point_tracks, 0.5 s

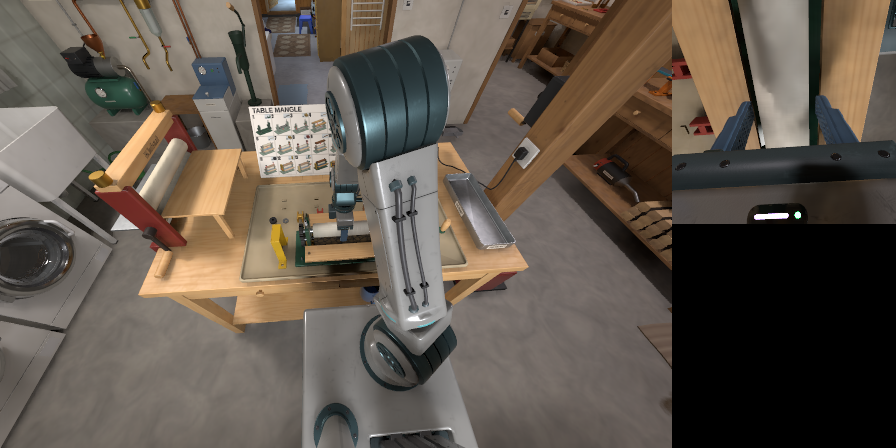R 22 16 751, 0 58 81, 8 81 -58, 64. Base. Camera 742, 0 -59 -81
0: (342.9, 204.4, 0.653)
1: (340.5, 217.8, 0.775)
2: (342.9, 238.4, 0.726)
base: (0.000, 0.000, 0.000)

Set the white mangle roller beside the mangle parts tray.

0: (342.9, 204.6, 0.654)
1: (341.3, 224.5, 0.759)
2: (342.0, 231.3, 0.743)
